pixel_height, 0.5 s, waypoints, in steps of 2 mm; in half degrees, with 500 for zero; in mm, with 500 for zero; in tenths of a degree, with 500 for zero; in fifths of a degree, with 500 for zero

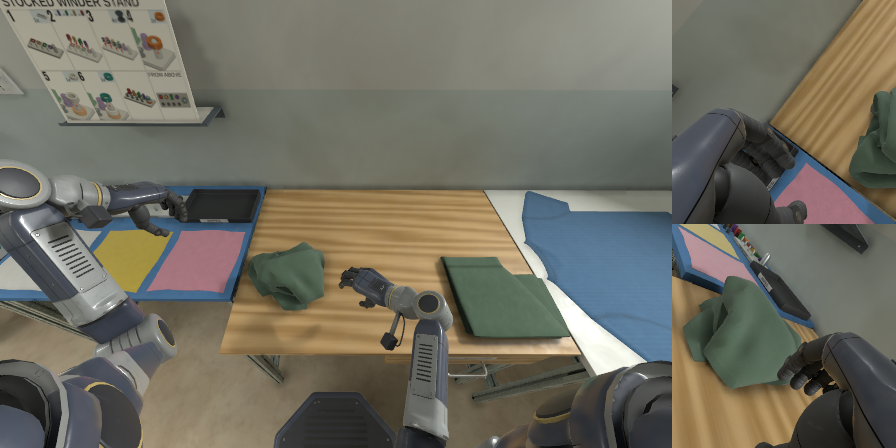R 49 641 297, -31 92 25, -71 -40 58, 60, tips 15 9 124, 21 84 126, 4 84 125, -12 85 122, -27 87 109. L -364 401 350, 4 100 8, -42 9 -90, 30, tips 14 -25 124, 21 -69 125, 4 -69 125, -13 -70 122, -28 -72 109. Base. Head 0 49. Camera 865, 0 75 66, 100 0 0

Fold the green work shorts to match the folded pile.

R345296106502494502501t500500500i500500500m500500500r500500500l500500500 L171223232500500500501t500500500m500500500l500500500 B500500500 E500500
